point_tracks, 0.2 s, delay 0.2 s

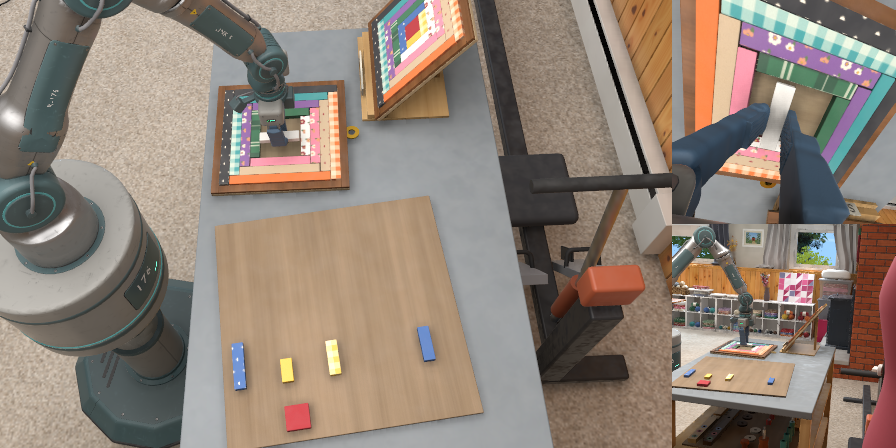R -125 -206 1391, 5 43 90, -4 -90 43, 19. Base. Camera 1163, -4 -48 -88
0: (270.8, 96.6, 1.282)
1: (278.4, 137.4, 1.382)
2: (278.4, 122.4, 1.399)
base: (0.000, 0.000, 0.000)

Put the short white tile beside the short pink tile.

0: (267.8, 101.9, 1.294)
1: (278.5, 142.1, 1.392)
2: (278.6, 129.6, 1.408)
